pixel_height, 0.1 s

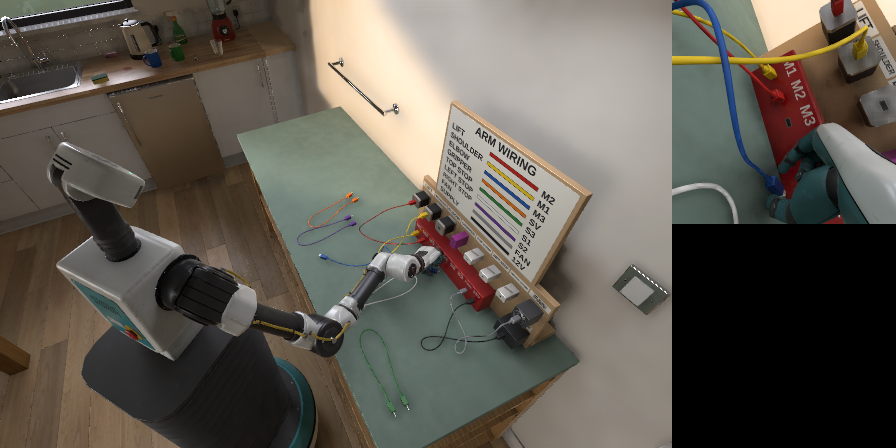R 268 1019 750, 49 87 3, 41 -26 87, 15, tips 14 26 124, 16 67 126, 6 44 74, -10 40 66, -21 40 59. Base. Camera 1039, -5 72 69, 100 6 0

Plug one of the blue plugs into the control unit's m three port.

R431268017t500500500i500500500m500500500r500500499l500500500 B500500500
